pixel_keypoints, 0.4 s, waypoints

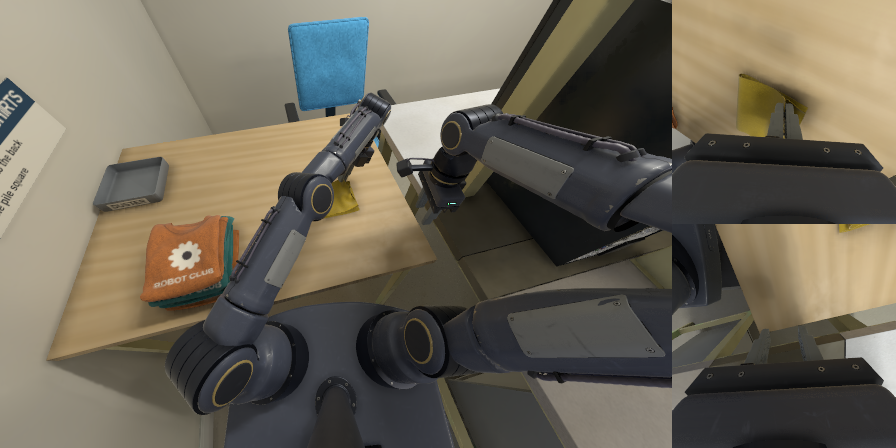R 215 -30 547, 0 53 85, -9 -84 53, 40. L 22 -153 741, -35 64 68, 82 -15 56, 2. Base. Head -5 58. Camera 586, 0 -53 -85

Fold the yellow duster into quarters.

R607428500 L519383496510429505501431497 B500500500
